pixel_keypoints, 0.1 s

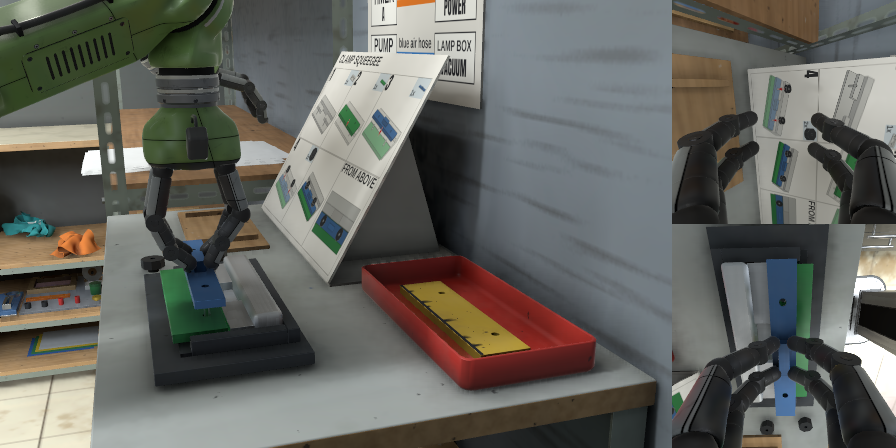R -141 29 729, 1 97 25, -96 8 -27, 6, tips 18 -11 146, 18 11 146, -18 11 146, -18 -11 146. L -147 -146 1107, 62 60 51, 70 -71 -3, 55, tips 18 35 146, 18 -35 147, -18 -35 146, -18 35 147. Base. Camera 1155, -2 -97 -25

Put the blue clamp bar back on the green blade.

R354370500372544499352546501t500517492i500476488m500478488r500523488 L348277500t500500500m500500500r500500500
